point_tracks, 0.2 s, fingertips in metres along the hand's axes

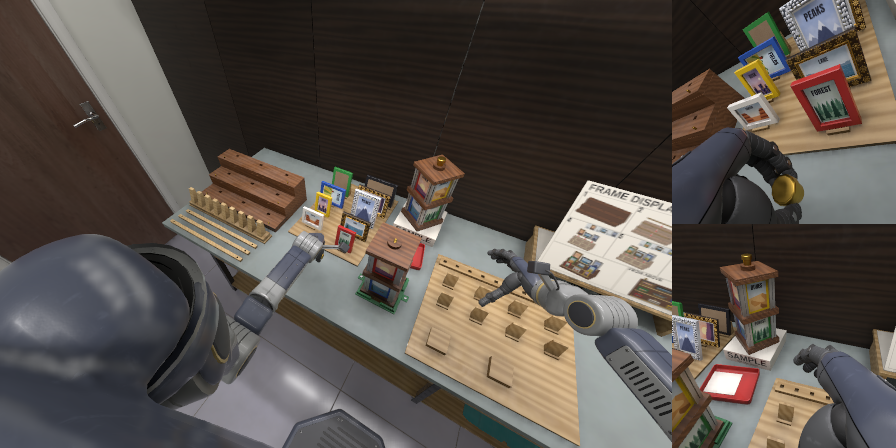R 377 135 664, -51 33 80, 49 -66 58, 96, tips 15 -31 112, 21 124 112, 4 125 113, -13 125 109, -29 120 90. L -61 114 934, 0 66 75, -1 75 -66, 16, tips 15 -32 123, 25 -65 125, 6 -61 124, -10 -41 57, -22 -40 52. Base. Head 30 48. Camera 874, 0 -66 -75
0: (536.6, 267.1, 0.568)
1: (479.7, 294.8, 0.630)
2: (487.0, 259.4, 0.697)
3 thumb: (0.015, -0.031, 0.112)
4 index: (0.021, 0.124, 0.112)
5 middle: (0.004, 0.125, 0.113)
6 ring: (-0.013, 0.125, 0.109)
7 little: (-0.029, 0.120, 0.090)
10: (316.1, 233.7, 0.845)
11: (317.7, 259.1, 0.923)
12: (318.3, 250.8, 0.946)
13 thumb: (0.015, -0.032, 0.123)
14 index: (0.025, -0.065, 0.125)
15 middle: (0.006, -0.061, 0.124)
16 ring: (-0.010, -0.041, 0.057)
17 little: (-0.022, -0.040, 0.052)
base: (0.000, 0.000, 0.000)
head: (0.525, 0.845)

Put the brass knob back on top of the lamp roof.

0: (536.6, 267.0, 0.568)
1: (479.8, 294.7, 0.630)
2: (487.1, 259.3, 0.697)
3 thumb: (0.015, -0.031, 0.111)
4 index: (0.021, 0.124, 0.111)
5 middle: (0.004, 0.125, 0.112)
7 little: (-0.029, 0.121, 0.089)
10: (323.1, 225.8, 0.804)
11: (324.6, 251.2, 0.888)
12: (324.2, 246.3, 0.901)
13 thumb: (0.018, -0.056, 0.114)
14 index: (0.021, -0.048, 0.120)
15 middle: (0.006, -0.051, 0.120)
16 ring: (-0.011, -0.041, 0.057)
17 little: (-0.021, -0.041, 0.051)
